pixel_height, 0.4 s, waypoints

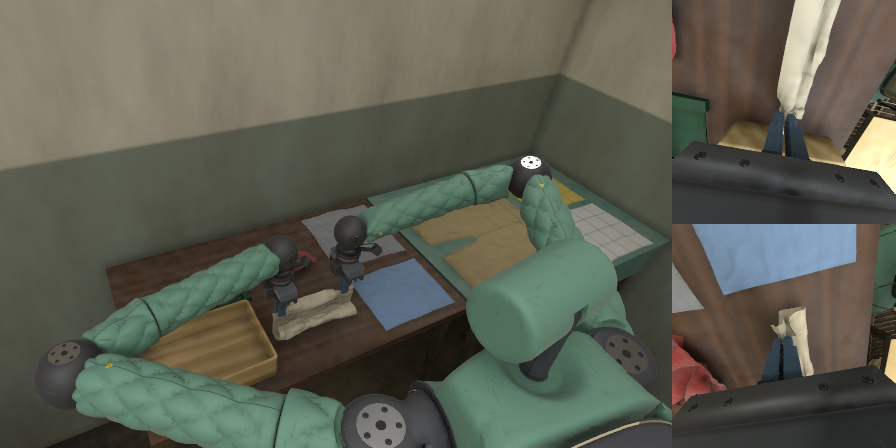R 96 985 959, 0 100 0, 48 0 -88, 2. L -78 986 863, 0 100 0, 49 0 -87, 6. Camera 1073, 5 62 79, 100 -7 0

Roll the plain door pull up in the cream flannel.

R338283080500500500503 L275304080500500500498
